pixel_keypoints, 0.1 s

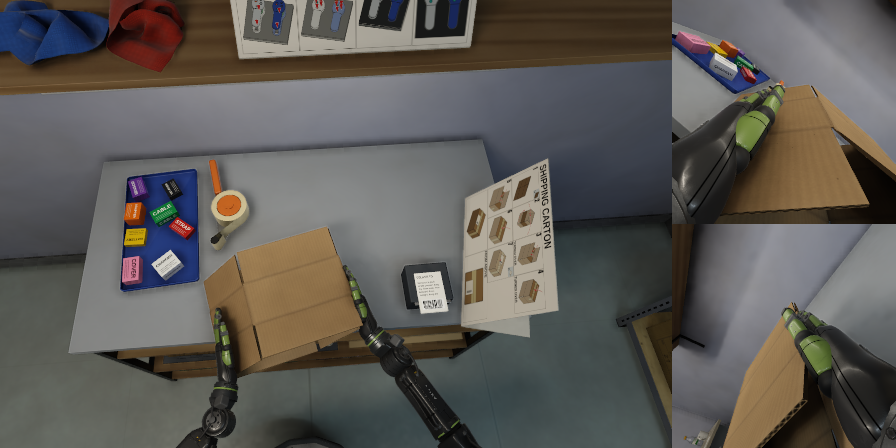R -19 202 1126, -98 -22 -3, 17 -85 49, 31, tips 58 103 74, 30 145 95, 5 154 101, -18 145 97, -40 123 85. L -226 286 1151, 65 -58 48, 73 66 -19, 30, tips 55 -104 74, 27 -144 97, 4 -153 102, -17 -145 97, -42 -129 76. Base. Camera 1237, 1 -44 -90

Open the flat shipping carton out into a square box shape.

R524639507477637515480614510t498500500i495497503m500499500r500501500 L383708498426668486414648489i500500500m500500500r500500500l504507509
